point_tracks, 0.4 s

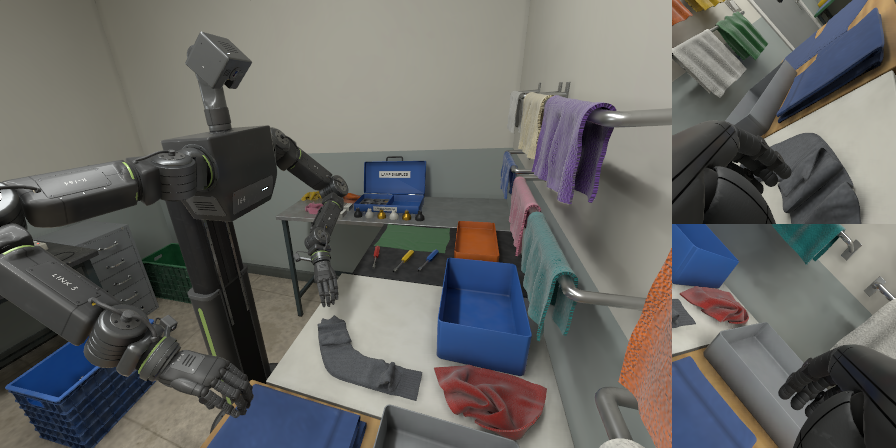R -179 292 513, 34 88 32, 93 -27 -24, 60, tips 12 3 104, 17 76 105, 3 76 105, -11 77 102, -24 77 91. L -37 234 957, 14 99 7, -14 -5 99, 54, tips 13 -7 105, 17 -72 106, 3 -75 105, -10 -75 102, -23 -77 91. Base. Camera 1447, -9 -92 -38
0: (191.6, 344.5, 0.474)
1: (207.4, 402.1, 0.523)
2: (248.1, 395.6, 0.503)
3: (0.012, 0.003, 0.104)
4: (0.017, 0.076, 0.105)
5: (0.003, 0.076, 0.105)
6: (-0.011, 0.077, 0.102)
7: (-0.024, 0.077, 0.091)
10: (317.4, 260.8, 0.949)
11: (322.0, 295.4, 0.994)
12: (324.4, 302.4, 0.920)
13: (0.013, -0.007, 0.105)
14: (0.017, -0.072, 0.106)
15: (0.003, -0.075, 0.105)
16: (-0.010, -0.075, 0.102)
17: (-0.023, -0.077, 0.091)
base: (0.000, 0.000, 0.000)

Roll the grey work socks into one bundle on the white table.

0: (191.7, 344.4, 0.474)
1: (207.4, 402.0, 0.523)
2: (248.1, 395.5, 0.504)
4: (0.017, 0.075, 0.105)
6: (-0.011, 0.076, 0.102)
7: (-0.023, 0.077, 0.091)
10: (319.0, 264.1, 0.933)
11: (323.5, 298.5, 0.977)
12: (325.6, 305.1, 0.924)
13: (0.013, -0.016, 0.105)
14: (0.017, -0.062, 0.106)
15: (0.003, -0.062, 0.105)
16: (-0.010, -0.062, 0.102)
17: (-0.023, -0.064, 0.092)
